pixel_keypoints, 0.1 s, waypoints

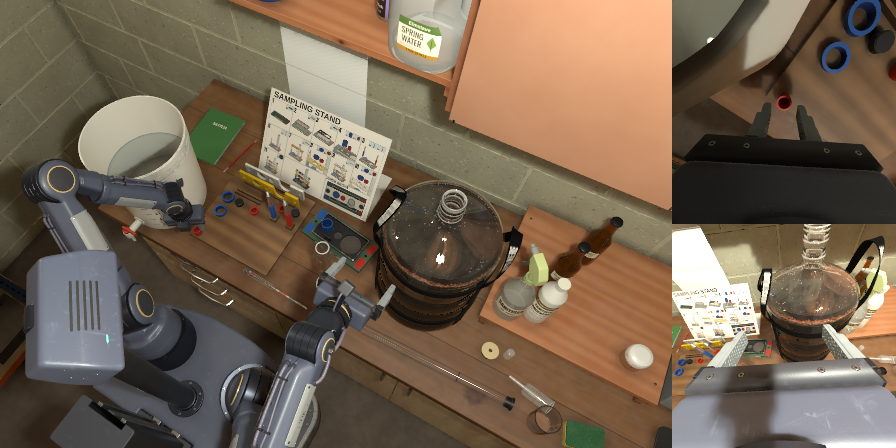R 62 111 1055, 48 -45 75, 85 46 -27, 109. L -443 9 1568, 2 36 93, 100 -6 0, 36. Base. Camera 1448, -2 -46 -89

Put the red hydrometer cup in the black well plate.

R501627500502555501555601500 L350485517369506516351508516 B500500500
